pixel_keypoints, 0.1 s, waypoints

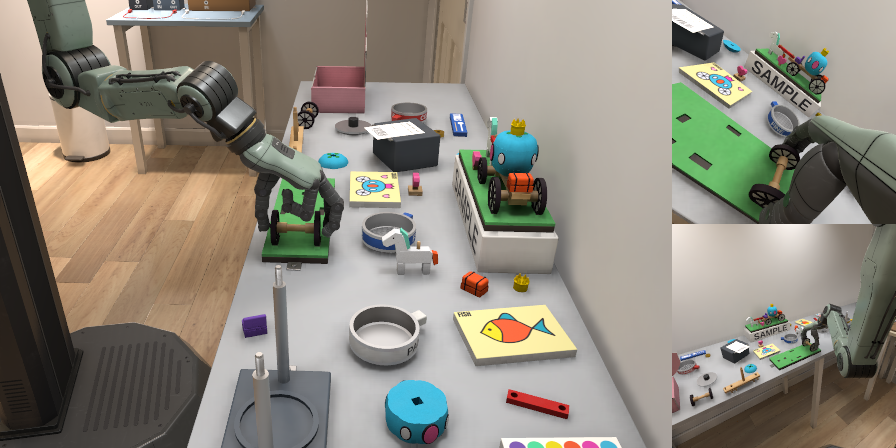R -68 -2 1030, -1 87 49, 100 3 -3, 88, tips 20 3 149, 31 110 150, 8 110 150, -13 49 72. Base. Camera 558, 0 -87 -49

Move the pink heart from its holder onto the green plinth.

R456382490425480492492483490t500499500i500501500m500501500r500499507 B500500500
